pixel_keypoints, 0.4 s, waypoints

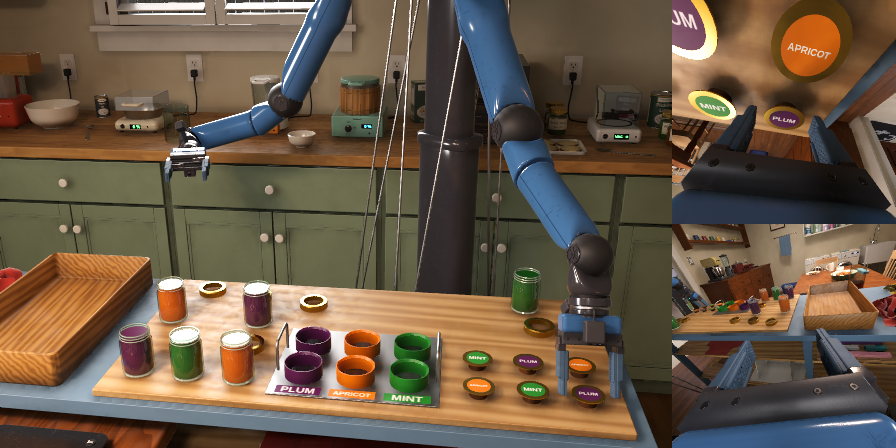R -400 -131 1906, 10 51 -85, -99 5 -9, 86. L 422 276 1193, -4 100 -9, 99 3 -13, 74. Base. Camera 731, -2 -93 -36

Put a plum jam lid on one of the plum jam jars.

R354397500 L750638501779748501721742501 B500500499
